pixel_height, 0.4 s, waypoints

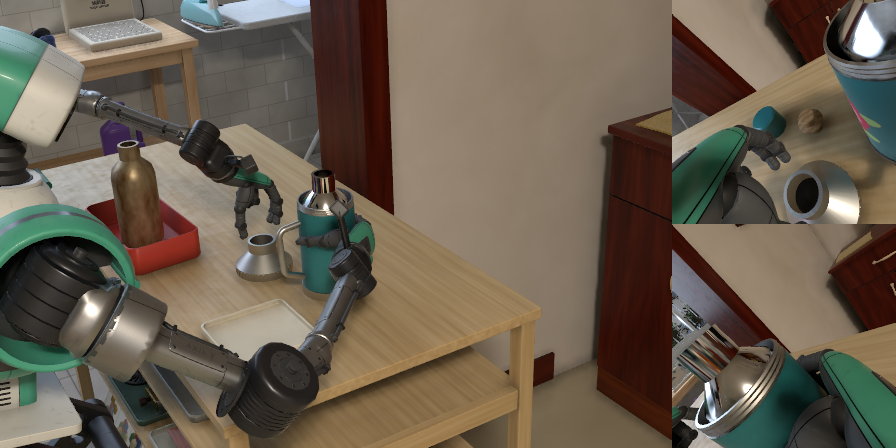R -58 719 1502, -62 21 76, 77 -1 64, 96, tips 16 -10 123, 22 106 124, 5 101 127, -12 101 122, -28 99 105. L -191 739 1591, 0 100 0, -65 0 -76, 63, tips 15 -8 124, 24 -86 125, 7 -86 125, -10 -40 66, -21 -39 60. Base. Camera 834, -3 42 90, 100 6 0

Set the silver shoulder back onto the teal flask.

R327232112499500500488t497529502i499473505m500487500r500493501l500501500 L260239061500500500478t500488500i500513500m500512500r500500500l501500500 B500500500
